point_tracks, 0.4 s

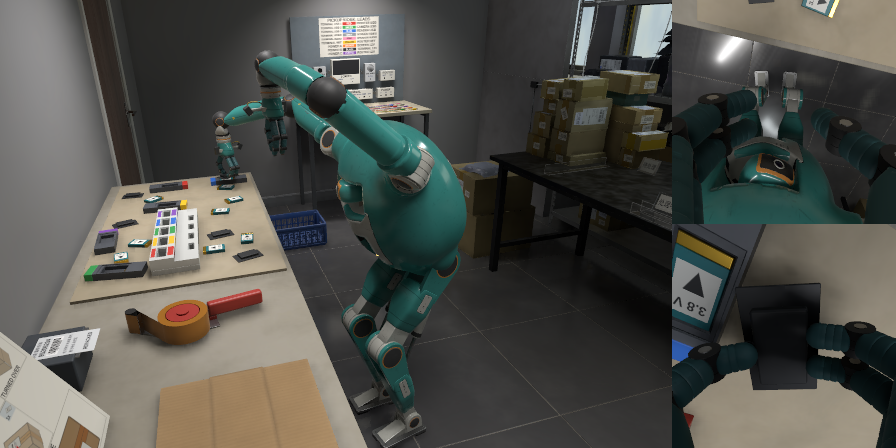R -457 -203 2041, 3 93 38, 71 24 -66, 30, tips 0 -26 130, 12 22 131, -12 22 130. L -178 -222 1411, 3 92 38, -43 -33 84, 38, tips 0 28 145, 12 -27 146, -12 -27 146. Base. Camera 637, -3 -92 -38
0: (223.7, 147.2, 1.996)
1: (223.7, 174.1, 2.058)
2: (230.4, 176.2, 2.025)
3: (0.000, -0.026, 0.130)
4: (0.012, 0.022, 0.131)
5: (-0.012, 0.022, 0.130)
10: (270.8, 105.5, 1.365)
11: (271.1, 145.2, 1.436)
12: (277.5, 149.2, 1.387)
13: (0.000, 0.028, 0.145)
14: (0.012, -0.027, 0.146)
15: (-0.012, -0.027, 0.146)
base: (0.000, 0.000, 0.000)

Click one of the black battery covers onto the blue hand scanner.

0: (222.0, 146.3, 2.061)
1: (225.0, 172.2, 2.123)
2: (225.6, 174.4, 2.091)
3: (0.000, -0.023, 0.129)
4: (0.012, 0.019, 0.129)
5: (-0.012, 0.020, 0.129)
10: (270.8, 105.5, 1.366)
11: (271.1, 145.2, 1.436)
12: (277.5, 149.2, 1.387)
